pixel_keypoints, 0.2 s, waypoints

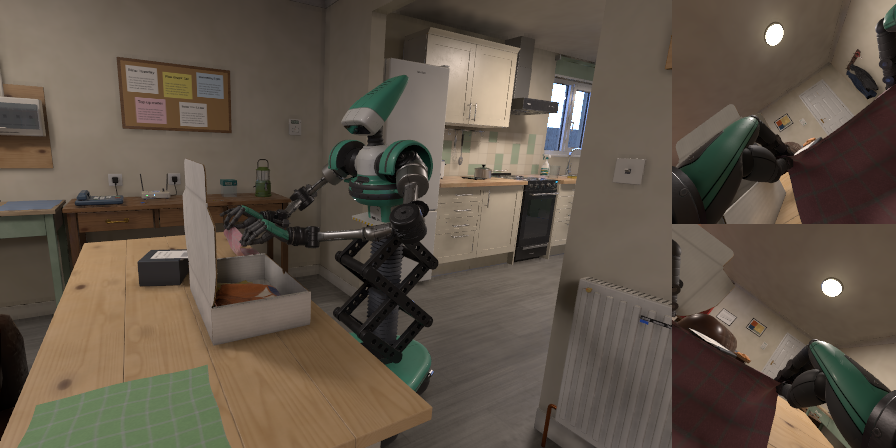R -392 11 1357, -71 57 -40, -38 -80 -47, 0, tips 12 41 124, 21 46 124, 3 46 125, -12 47 122, -28 86 110. L -292 57 1184, -83 52 -18, 44 83 35, 0, tips 15 -42 124, 21 -50 126, 6 -46 124, -13 -47 121, -28 -49 109. Base. Camera 1205, 3 -98 -21

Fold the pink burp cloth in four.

R417477498t508536480i497480489m503490495 L439496498409529498406521498t505465480i497524488m499509494r500500500l500500500
